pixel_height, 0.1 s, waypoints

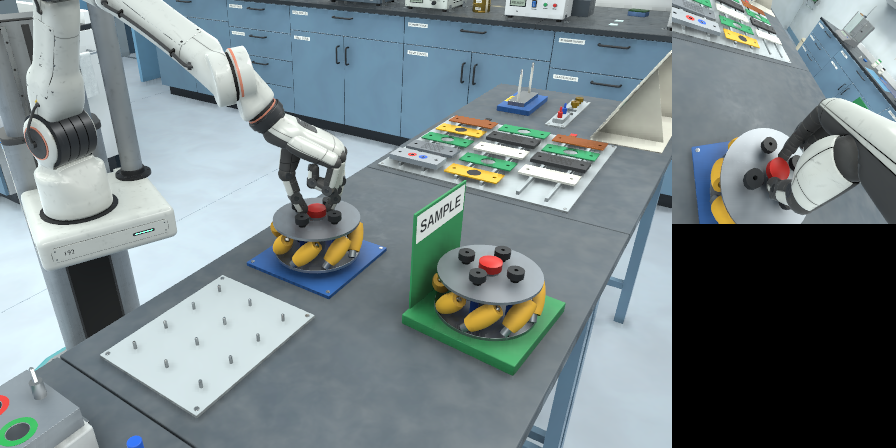R -46 501 983, 0 100 0, 99 0 17, 15, tips 22 41 176, 22 92 178, 9 63 90, -15 61 79, -31 60 72. Camera 616, -1 48 87, 100 2 0

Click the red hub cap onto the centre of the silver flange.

R315210101500499500486t502531490i505471490m500501500r500501500l501499501
